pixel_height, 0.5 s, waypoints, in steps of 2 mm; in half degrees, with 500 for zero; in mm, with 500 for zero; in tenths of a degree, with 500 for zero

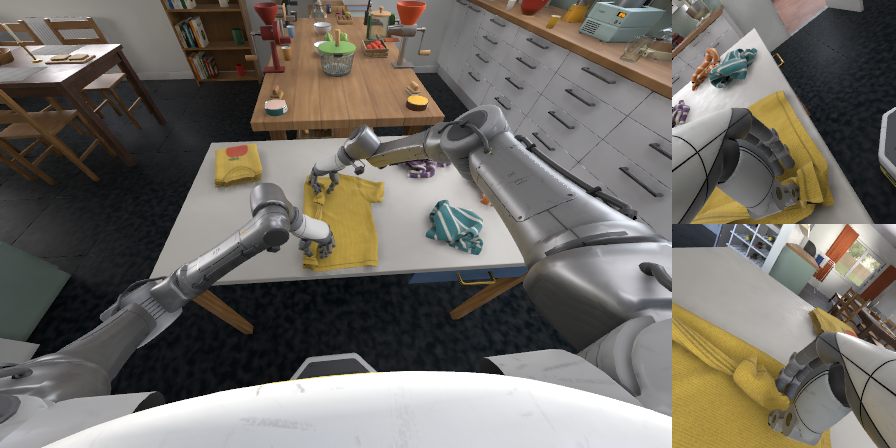R -46 585 595, -10 99 -1, -99 -10 5, 22, tips 16 32 134, 25 70 135, 6 70 135, -11 70 132. L -59 584 330, -10 99 -1, -99 -10 -14, 19, tips 16 -33 134, 25 -68 135, 6 -69 135, -11 -66 131. Base. Camera 1413, 0 80 60, 100 0 0

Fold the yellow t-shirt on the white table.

R340188415502495489510t499495500i500504500m500504500r500505500 L334251414501500489511t499506501i500495500m500496500r500492500 B500500500
